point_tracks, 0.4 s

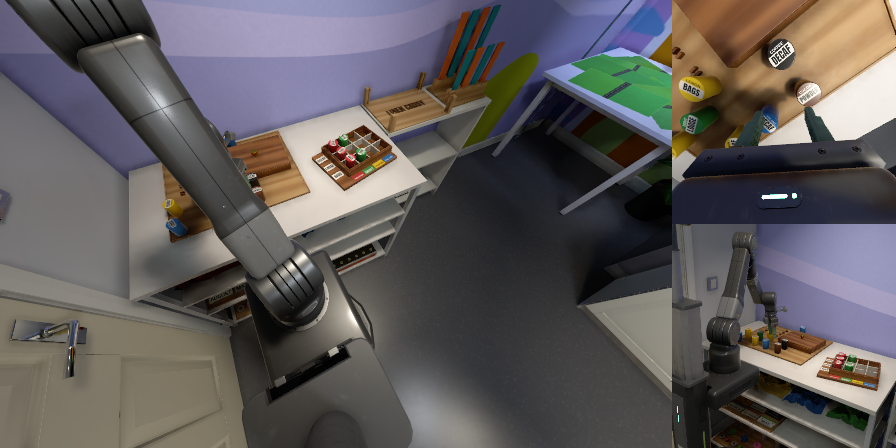R -342 -136 788, 2 42 91, 99 10 -7, 58. Base. Camera 720, 0 -51 -86
0: (221.4, 161.5, 0.679)
1: (227.0, 183.4, 0.791)
2: (248.4, 185.4, 0.785)
base: (0.000, 0.000, 0.000)

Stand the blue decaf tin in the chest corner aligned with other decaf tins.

0: (208.9, 171.5, 0.680)
1: (216.2, 191.9, 0.792)
2: (237.5, 194.0, 0.787)
